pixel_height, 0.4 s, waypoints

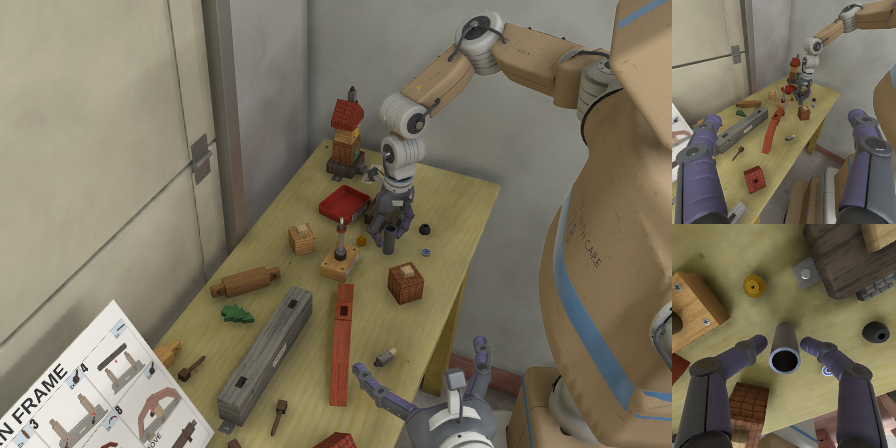R 142 993 1126, -4 100 2, 82 2 57, 33, tips 0 -25 146, 0 25 146. L 118 646 516, -16 22 96, 97 -12 20, 126, tips 0 75 146, 0 -74 147. Base. Camera 1035, 2 65 76, 100 -3 0

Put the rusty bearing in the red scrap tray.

R386200148515489522501t500500500i500500500 L421358389500500500500
